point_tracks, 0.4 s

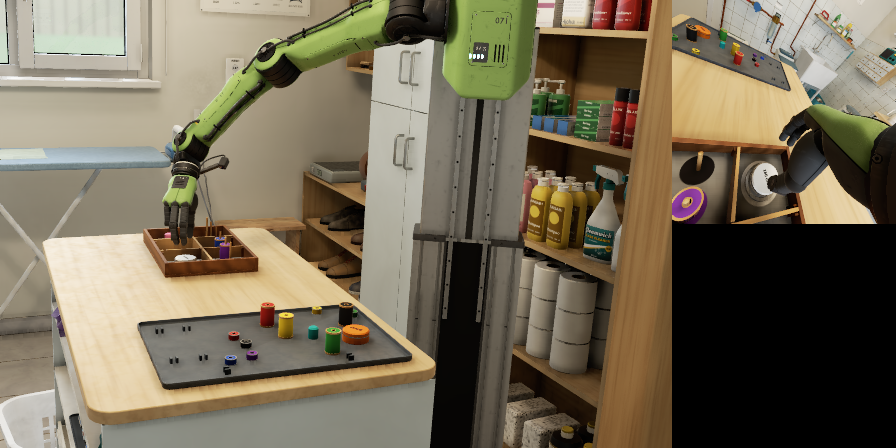R -345 27 1876, -2 98 18, -12 18 -98, 57, tips 15 10 124, 24 82 126, 7 82 125, -10 41 62. Base. Camera 574, 5 -97 -24
0: (183.0, 182.8, 1.854)
1: (188.9, 231.8, 1.913)
2: (178.7, 238.2, 1.838)
3: (0.015, 0.010, 0.124)
4: (0.024, 0.082, 0.126)
5: (0.007, 0.082, 0.125)
6: (-0.010, 0.041, 0.062)
base: (0.000, 0.000, 0.000)

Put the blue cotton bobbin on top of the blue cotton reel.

0: (190.0, 184.8, 1.759)
1: (192.2, 238.8, 1.806)
2: (189.4, 242.4, 1.731)
3: (0.015, 0.011, 0.124)
4: (0.024, 0.083, 0.126)
6: (-0.010, 0.041, 0.065)
